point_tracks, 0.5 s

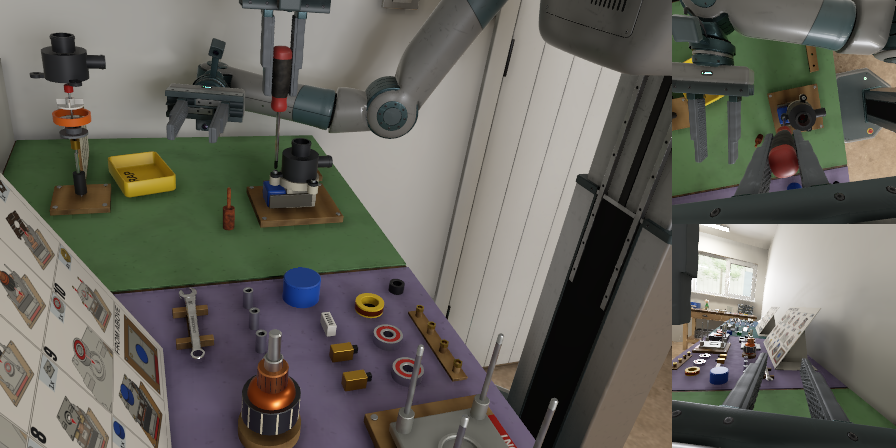R -218 -141 895, 5 49 -87, -99 -6 -9, 50. L -88 -216 928, -10 87 48, 96 -4 27, 29. Base. Camera 484, 10 -87 -48
0: (203.4, 105.7, 1.000)
1: (215.1, 132.2, 0.898)
2: (168.1, 128.7, 0.892)
10: (283.3, 6.0, 0.871)
11: (294.1, 86.2, 0.935)
12: (263.5, 85.4, 0.922)
base: (0.000, 0.000, 0.000)

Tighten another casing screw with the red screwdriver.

0: (203.4, 106.0, 1.000)
1: (215.2, 132.5, 0.898)
2: (168.1, 129.1, 0.892)
10: (284.6, 6.1, 0.871)
11: (280.9, 84.1, 0.938)
12: (280.0, 87.6, 0.920)
